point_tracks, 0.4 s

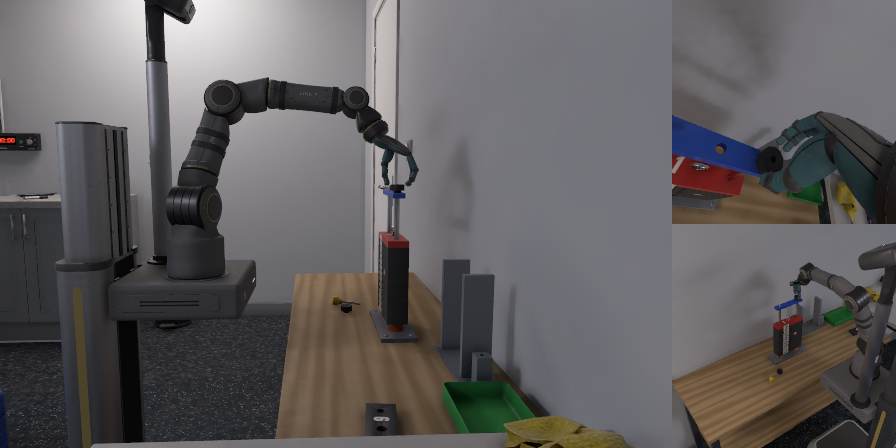R 150 -104 1242, 0 99 13, 94 4 -34, 40, tips 13 13 105, 20 66 106, 5 65 105. Base. Camera 438, 0 -99 -13
0: (397.8, 129.8, 1.227)
1: (384.9, 179.8, 1.252)
2: (409.2, 180.2, 1.232)
3: (0.013, 0.013, 0.105)
4: (0.020, 0.066, 0.106)
5: (0.005, 0.065, 0.105)
base: (0.000, 0.000, 0.000)

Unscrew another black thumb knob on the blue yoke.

0: (397.3, 133.9, 1.229)
1: (390.2, 183.9, 1.249)
2: (403.1, 184.1, 1.239)
3: (0.013, 0.026, 0.103)
4: (0.020, 0.055, 0.105)
5: (0.005, 0.055, 0.105)
